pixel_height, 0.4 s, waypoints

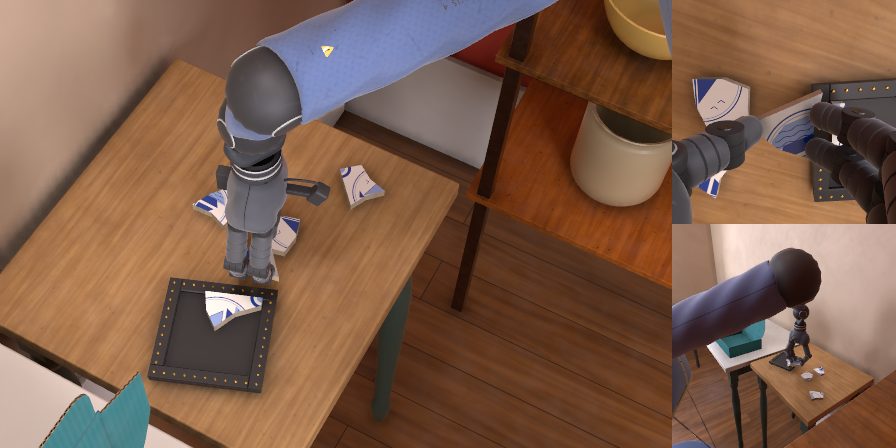R -67 1232 753, 0 100 0, -25 0 -97, 34, tips 0 -28 177, 15 29 178, -15 28 179. Base. Camera 1311, 2 84 54, 100 -2 0

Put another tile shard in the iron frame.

R247300074499537499485t500517494i500486496m500486496 B500500500
